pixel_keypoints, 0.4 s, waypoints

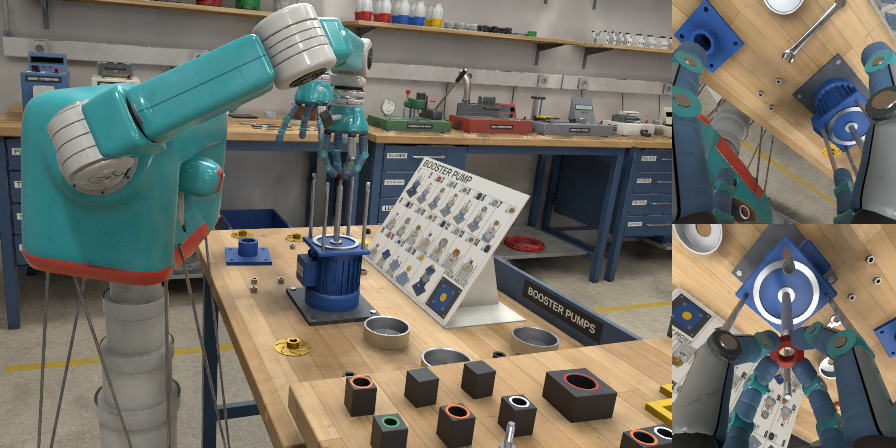R 13 -102 1158, -7 96 27, -33 -28 90, 19, tips 0 -14 123, 16 0 123, 0 18 123, -15 0 122. L -53 -187 1316, -7 96 27, 94 -2 34, 126, tips 0 73 123, 73 0 123, 0 -73 123, -73 0 123. Base. Camera 498, 7 -96 -27

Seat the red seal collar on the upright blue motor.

R509332501507427507503423496t501515491i473504483m502471482r520504489 L479288500 B499500500
